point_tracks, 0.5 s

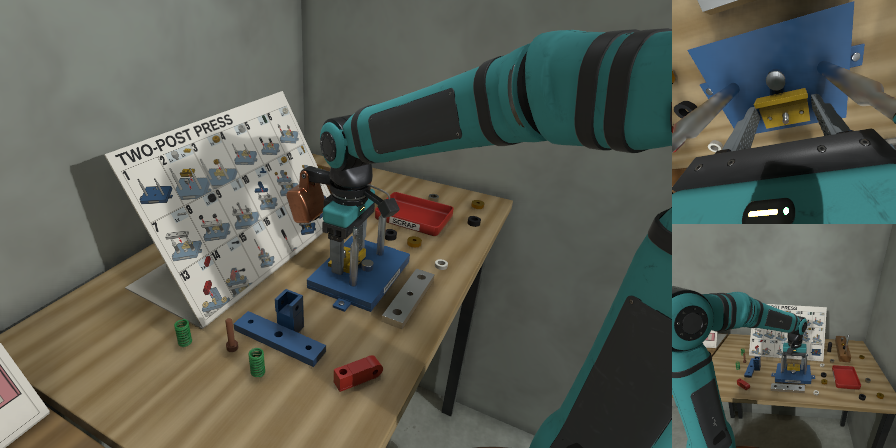R 23 59 877, -1 86 50, -49 44 -75, 73. Camera 530, 1 -86 -51
0: (348.9, 197.4, 0.816)
1: (359.0, 243.1, 0.912)
2: (335.2, 267.6, 0.842)

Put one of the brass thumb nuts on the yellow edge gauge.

0: (354.3, 163.6, 0.824)
1: (361.9, 213.8, 0.915)
2: (342.6, 232.7, 0.854)
